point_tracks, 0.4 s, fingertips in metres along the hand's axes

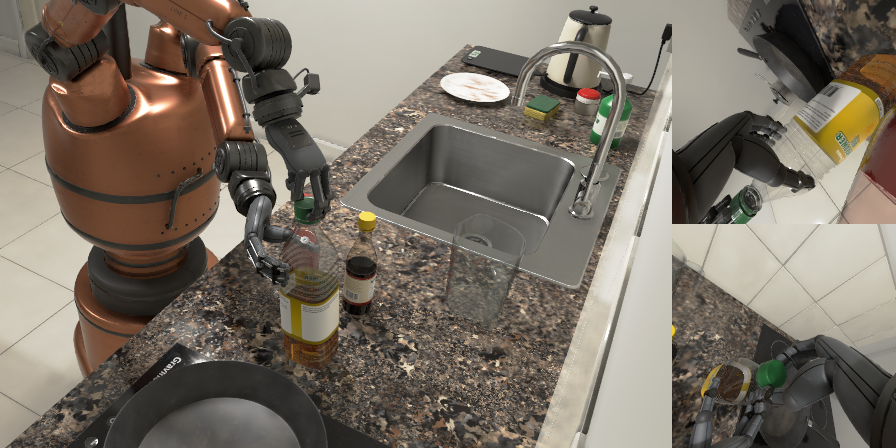R -41 -28 901, -7 82 57, 60 49 -63, 37, tips 13 15 104, 20 66 106, 5 64 105, -9 35 48. L -57 56 970, 83 48 -28, 53 -54 65, 66, tips 12 0 105, 17 -79 105, 3 -78 106, -11 -76 103. Camera 780, 7 -81 -58
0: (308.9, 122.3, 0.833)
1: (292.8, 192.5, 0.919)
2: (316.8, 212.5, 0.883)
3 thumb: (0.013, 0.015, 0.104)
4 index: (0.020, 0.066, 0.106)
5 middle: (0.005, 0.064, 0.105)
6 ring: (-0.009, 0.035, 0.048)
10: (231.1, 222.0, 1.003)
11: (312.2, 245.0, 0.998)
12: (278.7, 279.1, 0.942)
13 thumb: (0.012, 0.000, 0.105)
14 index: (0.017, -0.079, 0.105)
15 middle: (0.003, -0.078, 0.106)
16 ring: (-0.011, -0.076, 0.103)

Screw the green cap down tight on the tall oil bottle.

0: (309.9, 123.2, 0.833)
1: (283.7, 194.3, 0.916)
2: (327.3, 212.2, 0.888)
3 thumb: (0.012, 0.008, 0.104)
4 index: (0.020, 0.071, 0.106)
5 middle: (0.005, 0.071, 0.105)
6 ring: (-0.009, 0.034, 0.055)
10: (231.1, 222.3, 1.003)
11: (309.3, 248.4, 0.994)
12: (281.8, 276.3, 0.947)
13 thumb: (0.014, -0.026, 0.104)
14 index: (0.017, -0.065, 0.106)
15 middle: (0.003, -0.070, 0.106)
16 ring: (-0.011, -0.072, 0.103)
